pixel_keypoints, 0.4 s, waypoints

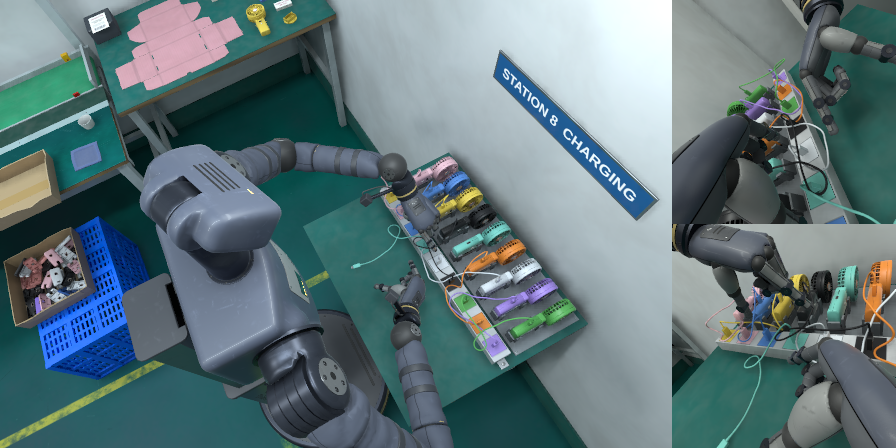R 163 140 1192, -41 -29 86, 82 -53 21, 72, tips 15 -13 123, 15 106 124, 7 43 74, -10 40 66, -21 39 60. L 237 25 1194, 29 44 85, -48 -70 53, 72, tips 15 12 123, 15 -105 124, 6 -43 74, -10 -40 66, -21 -39 60. Base. Camera 1224, -14 -45 -88

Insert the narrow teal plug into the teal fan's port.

R583602498546585500569562497t500512502i500488502m500500500r500500500l500500499 L574481495574498490586527500t500483499i500512502m500500500r500500500l500500499
